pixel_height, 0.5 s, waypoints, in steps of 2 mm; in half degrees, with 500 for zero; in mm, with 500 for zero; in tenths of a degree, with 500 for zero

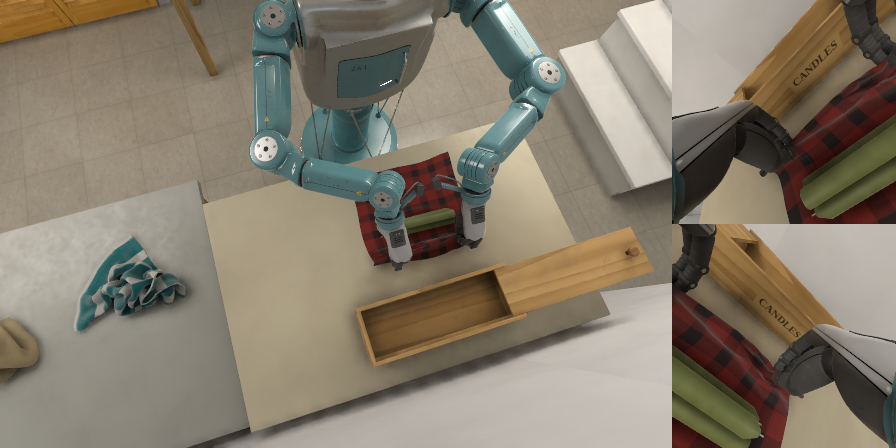R 148 930 180, 0 100 -1, 27 -1 -96, 0, tips 16 42 122, 21 55 124, 5 56 124. L 320 934 233, 0 100 -1, -26 1 96, 0, tips 16 -42 121, 21 -56 124, 5 -58 124. Base. Camera 1812, 0 96 27, 100 0 0

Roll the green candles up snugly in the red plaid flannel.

R391235455496500499500t500504499i500497499m500499500 L458218452497500498501t500499500i500502499m500501500 B500500500
